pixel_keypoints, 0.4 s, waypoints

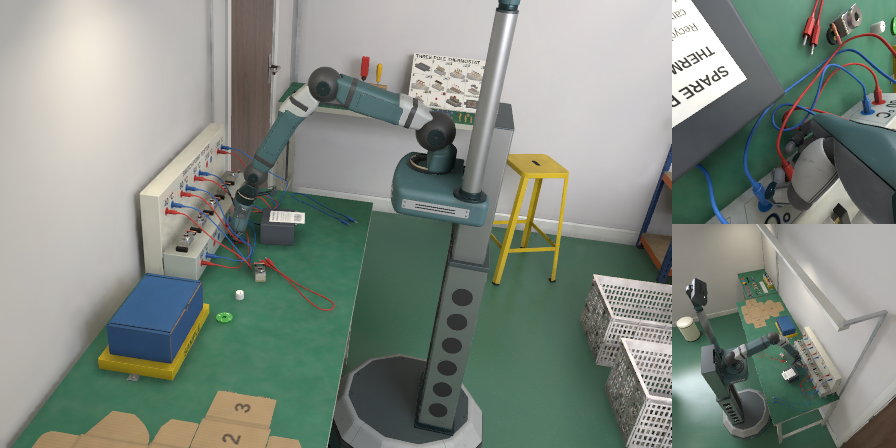R -337 14 2035, -42 29 86, -16 91 -38, 14, tips 17 26 108, 17 68 108, 6 43 73. Base. Camera 1824, 8 -88 -47

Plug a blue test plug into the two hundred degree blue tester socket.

R409489500400500499397510501t500501498i500499500m500500501 B500500500
